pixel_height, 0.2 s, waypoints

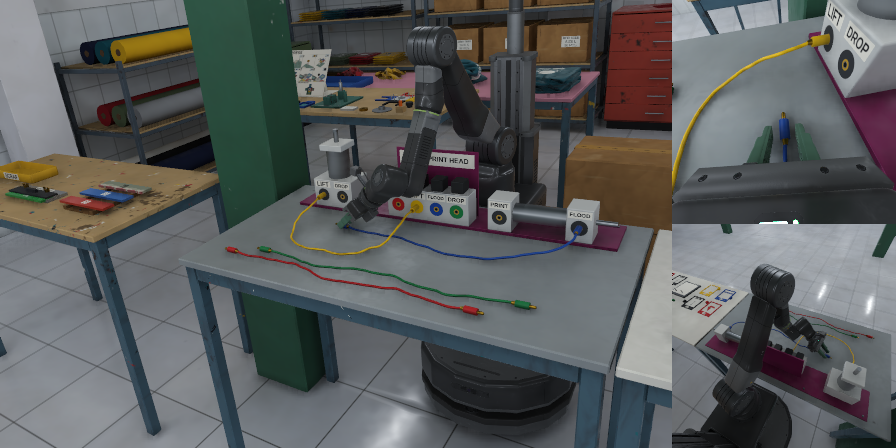R -41 661 1530, -56 68 47, 64 0 77, 32. Base. Camera 684, -4 40 92, 99 11 0

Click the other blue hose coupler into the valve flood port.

R344222017500499500500 B500500500
